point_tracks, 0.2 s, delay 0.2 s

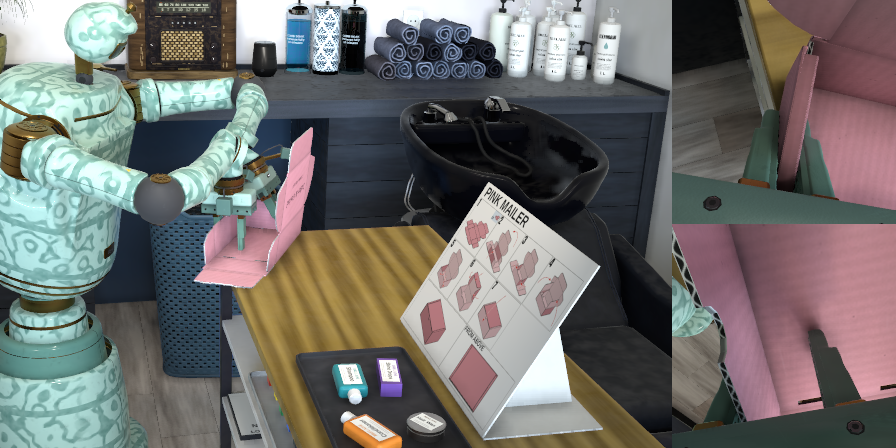R -230 42 2127, 0 95 31, 98 6 -17, 38. L -125 -9 2250, 47 86 18, -21 31 -93, 10. Base. Camera 741, 4 -95 -32
0: (227.7, 189.5, 2.090)
1: (216.8, 241.6, 2.132)
2: (242.2, 243.2, 2.122)
10: (255.8, 173.8, 2.229)
11: (279.3, 221.2, 2.236)
12: (282.7, 217.3, 2.264)
base: (0.000, 0.000, 0.000)

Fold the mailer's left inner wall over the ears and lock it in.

0: (228.9, 193.8, 2.093)
1: (216.3, 245.2, 2.135)
2: (241.3, 247.6, 2.126)
10: (256.4, 180.5, 2.233)
11: (280.9, 227.1, 2.242)
12: (284.0, 223.3, 2.268)
